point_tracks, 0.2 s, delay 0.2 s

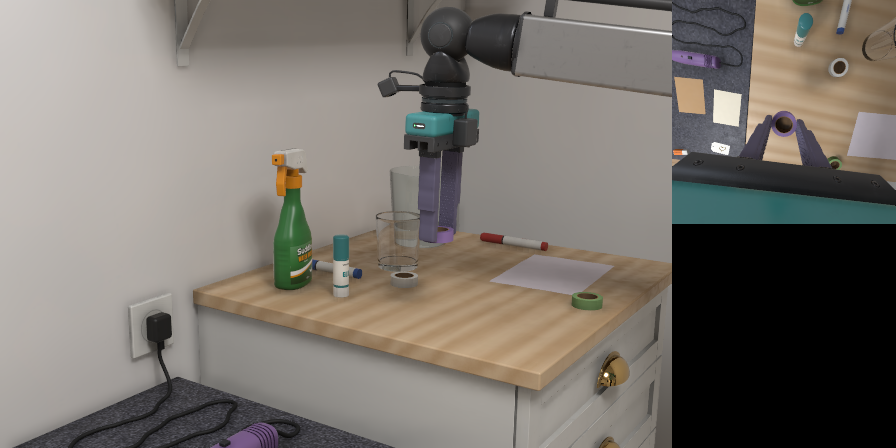R 144 7 1222, -2 97 23, 59 -18 79, 44. Camera 408, 0 -98 -22
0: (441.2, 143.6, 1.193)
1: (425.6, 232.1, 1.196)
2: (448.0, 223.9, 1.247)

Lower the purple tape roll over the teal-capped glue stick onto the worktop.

0: (379.9, 138.4, 1.257)
1: (366.2, 221.9, 1.263)
2: (387.0, 215.4, 1.307)
